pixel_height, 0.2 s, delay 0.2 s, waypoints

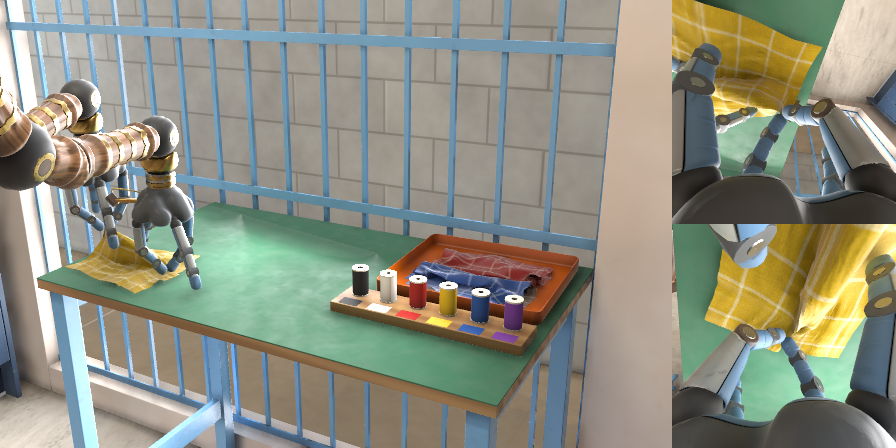R -373 621 1525, -3 100 0, 79 2 61, 0, tips 0 -11 177, 130 0 170, 0 7 176, -130 0 170. L -526 556 1622, 4 100 7, -91 7 -42, 0, tips 0 10 176, 114 1 178, 0 -8 175, -116 0 177. Base. Camera 618, -1 33 94, 100 2 0

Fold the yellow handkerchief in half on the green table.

R166262003499500497503t500499501i511500492m500503502r488500490 L104222063499498501500t500483488i502499498m500526481r500500500 B500500500
